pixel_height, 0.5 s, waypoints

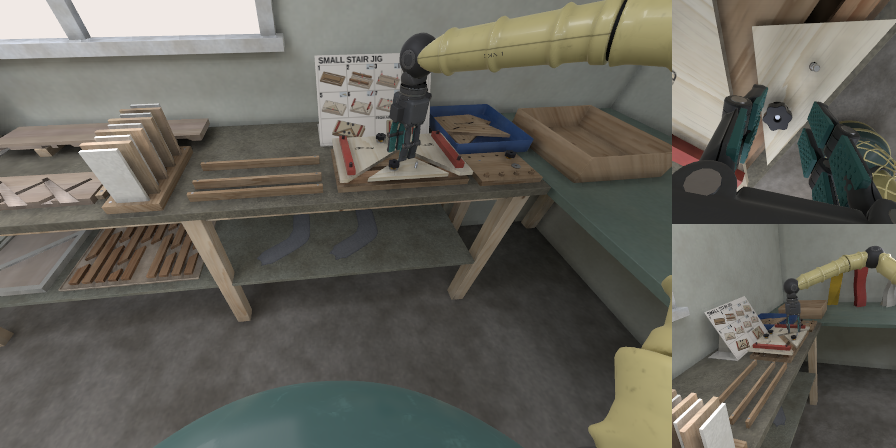R 187 388 692, 0 100 1, 44 1 -90, 44. Base. Head -2 45. Camera 494, 0 71 71, 100 0 0

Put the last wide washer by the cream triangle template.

R467142109499450499497 B500500500
